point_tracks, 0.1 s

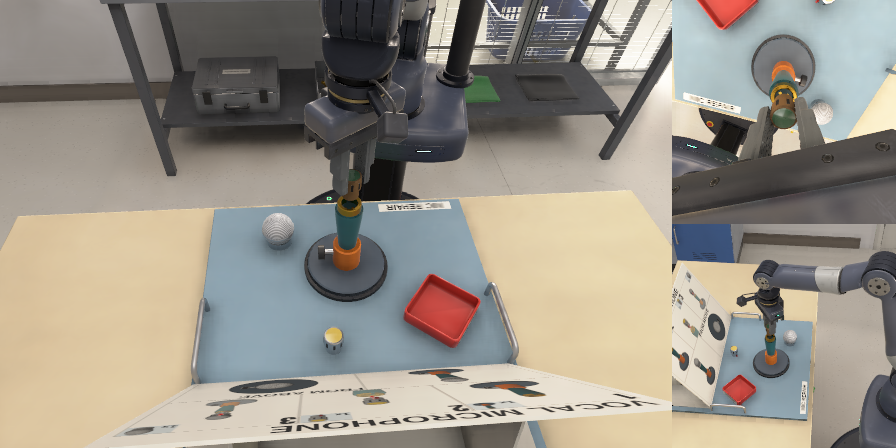R 19 -59 588, -3 66 75, -78 45 -43, 26. Camera 606, 2 -66 -75
0: (355.7, 95.4, 0.499)
1: (363.6, 169.9, 0.598)
2: (336.4, 184.5, 0.579)

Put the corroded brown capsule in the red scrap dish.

0: (355.8, 86.8, 0.491)
1: (356.4, 167.7, 0.585)
2: (344.1, 174.2, 0.576)
